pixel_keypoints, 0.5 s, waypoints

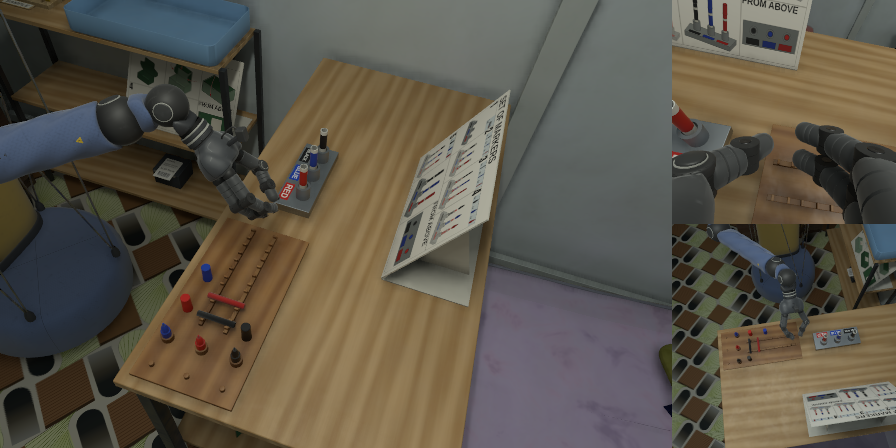R -142 -48 1025, 63 64 44, -20 68 -70, 20, tips 0 -22 176, 15 21 178, -15 20 178. Base. Camera 886, 8 -65 -76

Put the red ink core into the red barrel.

R396447441413519458403537448t500500500i500500500m500500500
